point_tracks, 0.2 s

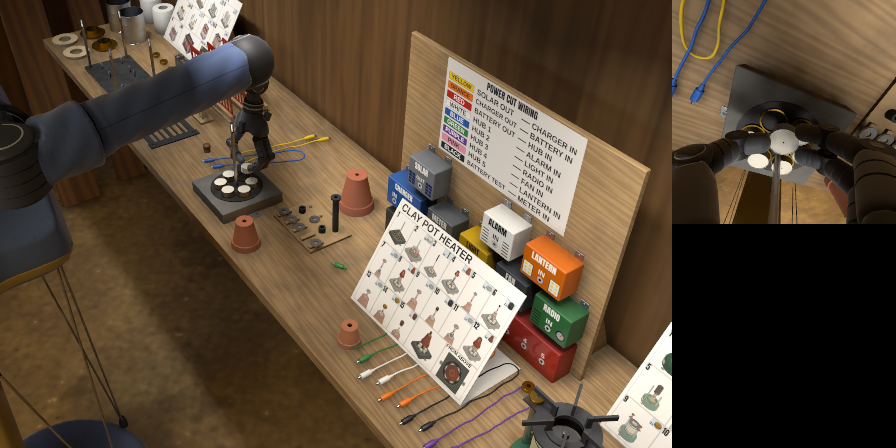R -263 -173 2350, -13 87 48, 79 38 -47, 27, tips 0 -27 159, 15 21 160, -15 24 160. Base. Camera 1439, 1 -78 -63
0: (250.2, 127.9, 2.292)
1: (241.1, 162.3, 2.361)
2: (252.8, 167.8, 2.339)
3: (0.000, -0.027, 0.159)
4: (0.015, 0.021, 0.160)
5: (-0.015, 0.024, 0.160)
base: (0.000, 0.000, 0.000)

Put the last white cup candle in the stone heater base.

0: (246.3, 128.1, 2.304)
1: (239.1, 163.0, 2.371)
2: (247.0, 166.9, 2.355)
3: (0.000, -0.019, 0.156)
4: (0.015, 0.016, 0.158)
5: (-0.015, 0.016, 0.157)
